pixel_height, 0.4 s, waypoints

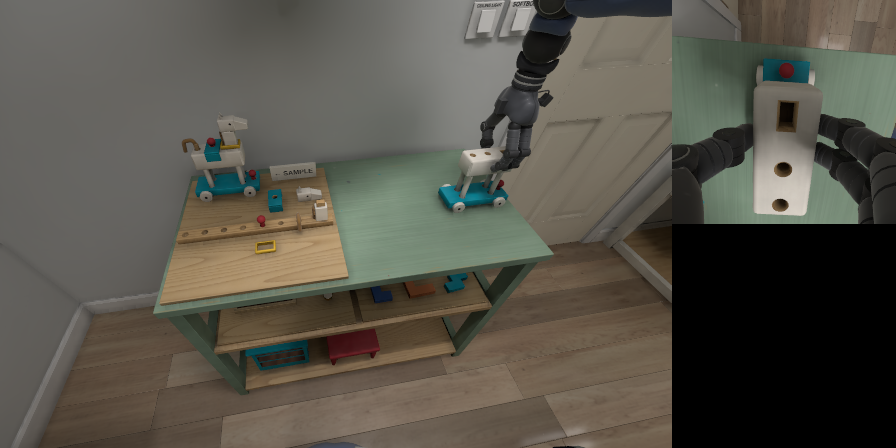R 412 439 654, -1 100 -2, 18 -1 -98, 50, tips 0 -36 176, 15 37 178, -15 36 178. Camera 590, 0 73 68, 100 0 0

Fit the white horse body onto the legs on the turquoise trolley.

R491159138500500500485t500520494i500484496m500484496
